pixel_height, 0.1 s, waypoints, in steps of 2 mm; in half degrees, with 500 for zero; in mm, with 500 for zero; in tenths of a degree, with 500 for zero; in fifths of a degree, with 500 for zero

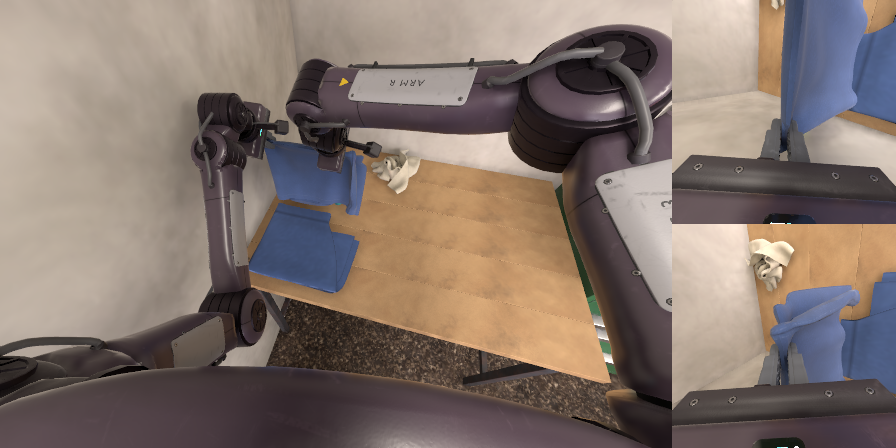R 11 424 515, 16 77 62, -19 64 -74, 9. L -170 424 561, 16 77 62, -19 64 -74, 8. Base. Head 6 54. Camera 1513, 0 82 58, 100 0 0

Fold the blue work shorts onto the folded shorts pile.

R338157536499500500497 L269146536499500500499 B500500500 E500500
